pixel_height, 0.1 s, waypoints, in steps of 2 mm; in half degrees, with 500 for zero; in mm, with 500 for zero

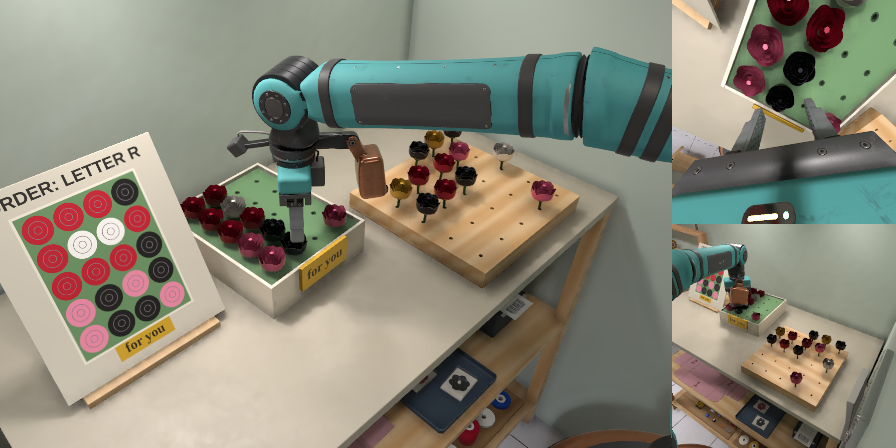R -58 590 739, 0 100 0, -6 0 100, 56. Camera 1515, 0 63 78, 100 -1 0

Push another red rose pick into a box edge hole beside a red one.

R347192473499501500500
